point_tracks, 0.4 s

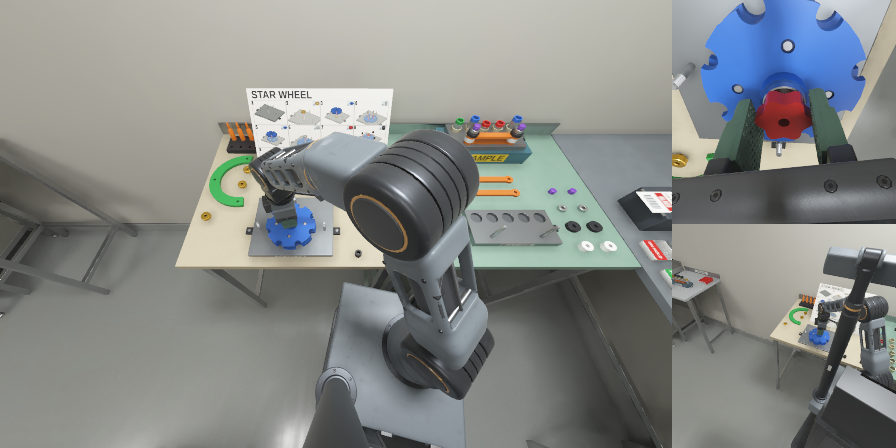R -134 -21 644, 0 49 87, 25 84 -48, 41. Base. Head 12 60. Camera 638, 0 -50 -87
0: (278.2, 188.8, 0.539)
1: (285.8, 206.7, 0.658)
2: (289.0, 224.6, 0.629)
base: (0.000, 0.000, 0.000)
head: (0.210, 1.049)

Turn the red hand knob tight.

0: (278.1, 188.8, 0.539)
1: (285.4, 204.5, 0.662)
2: (289.3, 227.0, 0.625)
